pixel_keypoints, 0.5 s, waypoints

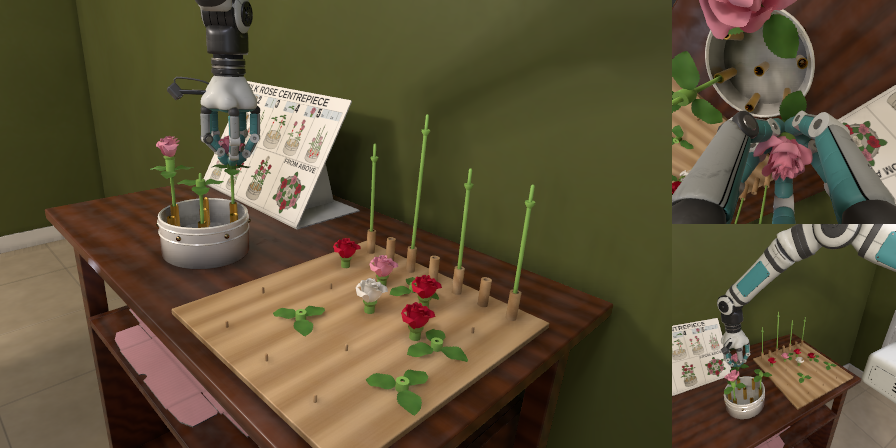R -198 -126 944, -4 94 34, 79 -18 59, 9, tips 0 -12 145, 12 -3 145, 7 11 145, -7 10 146, -11 -3 145. Base. Camera 418, 3 -93 -37

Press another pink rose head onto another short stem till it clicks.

R392304499389401501399400496t500512492i481505487m489483487r513483486l519506487 B500500500
